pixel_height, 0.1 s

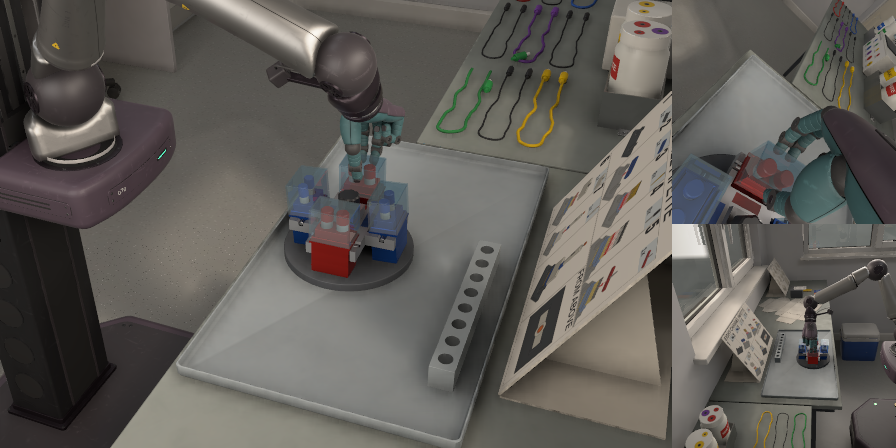R 34 661 1081, 1 100 -1, 33 0 94, 34, tips 15 21 124, 24 71 125, 6 71 125, -10 43 56, -22 42 51. Base. Camera 778, 0 58 82, 100 1 0

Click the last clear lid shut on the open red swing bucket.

R362162119500500500485t505542483i497477493m499479492r500499500l501500500 B500500500
